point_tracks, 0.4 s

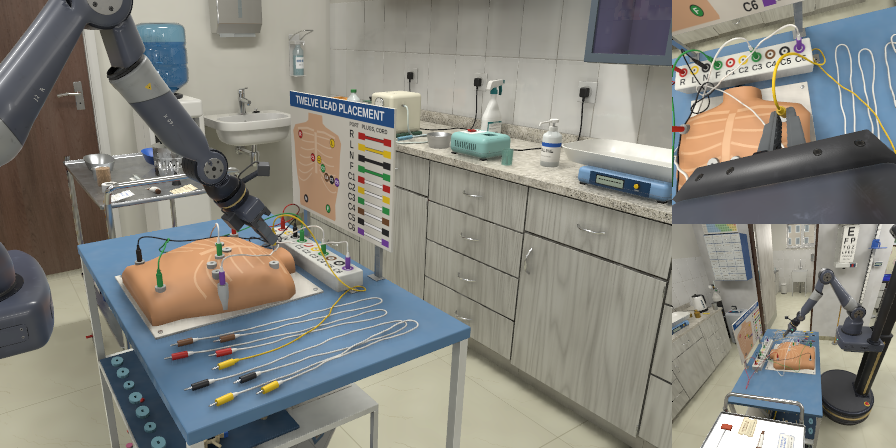R -144 28 1227, 48 63 62, 64 23 -73, 10. Base. Camera 563, -1 -95 -32
0: (235.5, 199.5, 1.153)
1: (264.2, 234.2, 1.238)
2: (272.0, 237.7, 1.216)
base: (0.000, 0.000, 0.000)

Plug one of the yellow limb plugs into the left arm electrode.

0: (236.4, 208.8, 1.165)
1: (266.5, 242.3, 1.247)
2: (271.6, 244.8, 1.232)
